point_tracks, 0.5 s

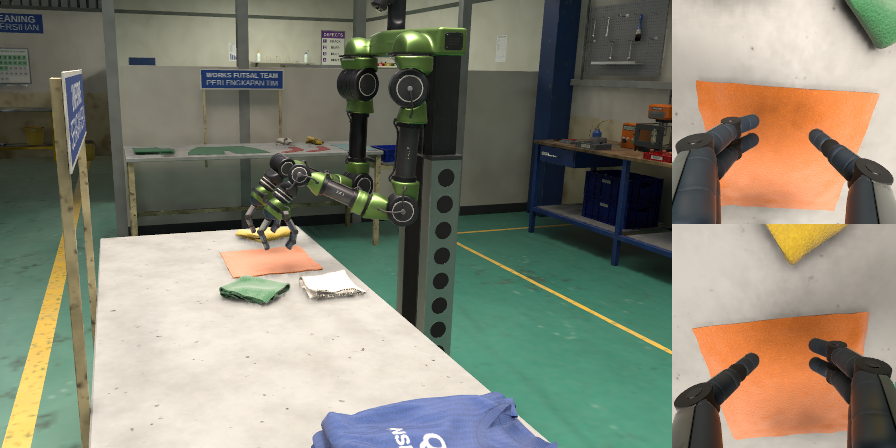R -257 16 2277, -2 97 23, 95 -6 31, 54, tips 0 -36 145, 12 35 147, -12 35 146. L -187 67 2068, -2 97 23, -95 6 -32, 54, tips 0 36 145, 12 -35 147, -12 -35 147. Base. Camera 1441, 1 -97 -23
0: (262.2, 194.3, 2.249)
1: (252.3, 228.1, 2.265)
2: (272.7, 226.9, 2.288)
3: (0.000, -0.036, 0.145)
4: (0.012, 0.035, 0.147)
5: (-0.012, 0.035, 0.146)
10: (276.8, 207.4, 2.040)
11: (265.7, 244.6, 2.057)
12: (288.1, 243.0, 2.080)
13: (0.000, 0.036, 0.145)
14: (0.012, -0.035, 0.147)
15: (-0.012, -0.035, 0.147)
base: (0.000, 0.000, 0.000)

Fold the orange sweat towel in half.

0: (262.5, 202.7, 2.254)
1: (252.5, 236.4, 2.270)
2: (272.9, 235.1, 2.293)
10: (277.4, 216.8, 2.044)
11: (266.2, 253.8, 2.061)
12: (288.6, 252.1, 2.084)
14: (0.012, -0.035, 0.146)
15: (-0.012, -0.035, 0.146)
